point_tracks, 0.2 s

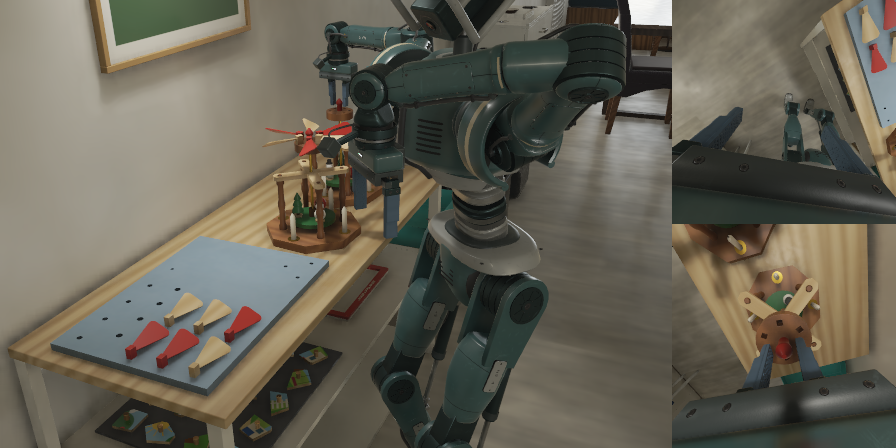R 10 -379 2107, 3 90 44, -86 -20 46, 33. L 62 -14 1098, 3 91 42, -35 -39 85, 110. Base. Camera 1613, -3 -91 -42
0: (337.2, 61.7, 2.055)
1: (345.7, 101.6, 2.095)
2: (331.0, 99.6, 2.119)
10: (373.6, 143.1, 1.047)
11: (358.3, 199.7, 1.153)
12: (390.7, 230.2, 1.042)
base: (0.000, 0.000, 0.000)

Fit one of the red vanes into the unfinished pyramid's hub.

0: (335.9, 51.8, 2.035)
1: (344.5, 92.2, 2.075)
2: (329.6, 90.3, 2.099)
10: (373.6, 143.1, 1.047)
11: (358.3, 199.7, 1.153)
12: (390.8, 230.3, 1.042)
